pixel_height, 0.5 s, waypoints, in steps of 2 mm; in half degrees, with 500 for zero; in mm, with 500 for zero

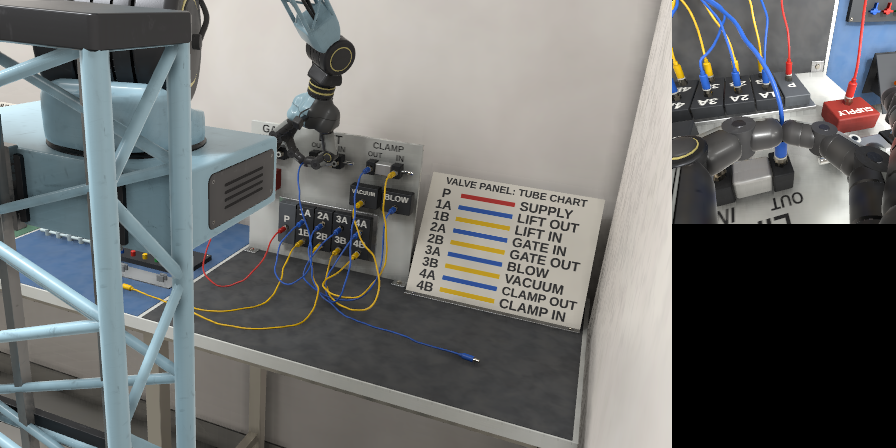R -52 392 1477, -17 95 24, -88 -26 40, 0, tips 0 -13 159, 30 95 177, 0 7 162, -30 95 177. Camera 1528, 2 34 94, 100 -6 0

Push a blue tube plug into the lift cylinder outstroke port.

R302161569501500500500t500516489i500500500m500474481r500500500
